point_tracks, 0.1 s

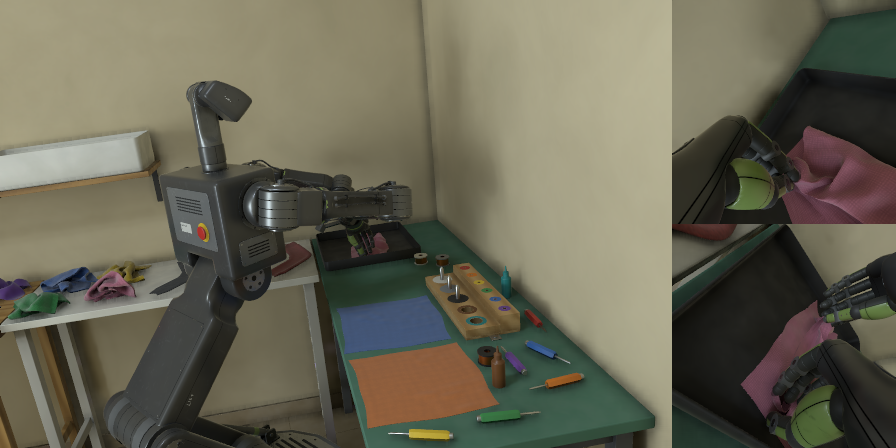R 89 104 1861, 39 88 27, -8 -26 96, 17, tips 15 31 124, 21 62 126, 4 63 125, -13 63 122, -28 66 110. L 95 27 2017, 13 95 29, -37 32 -88, 0, tips 12 -45 124, 22 -50 125, 3 -51 127, -13 -47 122, -28 -48 110. Base. Camera 663, -12 -95 -29
0: (348.2, 222.4, 1.829)
1: (362.8, 256.2, 1.844)
2: (361.4, 252.7, 1.879)
3: (0.015, 0.031, 0.124)
4: (0.021, 0.062, 0.126)
5: (0.004, 0.063, 0.125)
6: (-0.013, 0.063, 0.122)
7: (-0.028, 0.066, 0.110)
10: (357.7, 198.3, 1.982)
11: (360.8, 231.4, 2.008)
12: (362.6, 229.6, 2.026)
13: (0.012, -0.045, 0.124)
14: (0.022, -0.050, 0.125)
15: (0.003, -0.051, 0.127)
16: (-0.013, -0.047, 0.122)
17: (-0.028, -0.048, 0.110)
base: (0.000, 0.000, 0.000)

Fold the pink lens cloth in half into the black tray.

0: (348.1, 222.2, 1.831)
1: (362.4, 255.5, 1.851)
2: (361.4, 253.0, 1.876)
3: (0.015, 0.036, 0.124)
4: (0.021, 0.056, 0.126)
5: (0.004, 0.057, 0.125)
6: (-0.013, 0.057, 0.122)
7: (-0.028, 0.059, 0.110)
13: (0.021, -0.084, 0.100)
14: (0.018, -0.029, 0.114)
15: (0.005, -0.037, 0.119)
